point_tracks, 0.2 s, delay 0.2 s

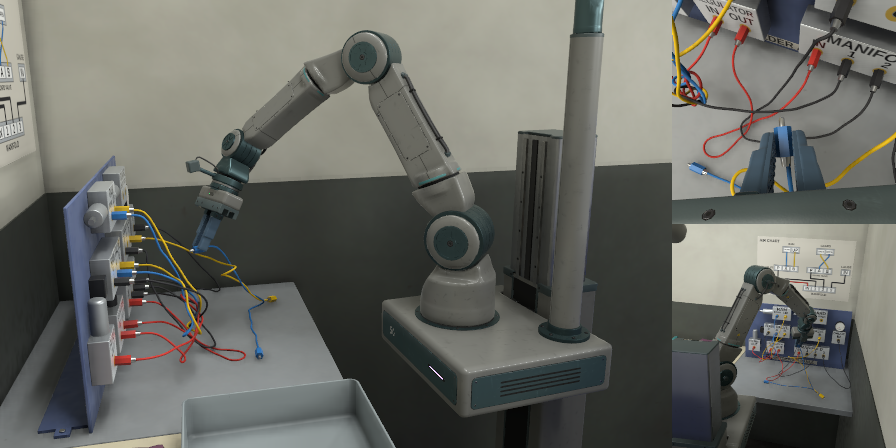R -289 42 1340, -37 92 -10, -62 -17 77, 14. Base. Camera 555, -1 -97 -23
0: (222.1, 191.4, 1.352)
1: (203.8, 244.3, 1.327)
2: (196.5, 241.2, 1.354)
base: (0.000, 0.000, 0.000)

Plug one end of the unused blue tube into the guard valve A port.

0: (194.6, 176.0, 1.357)
1: (169.8, 225.7, 1.357)
2: (169.7, 223.6, 1.376)
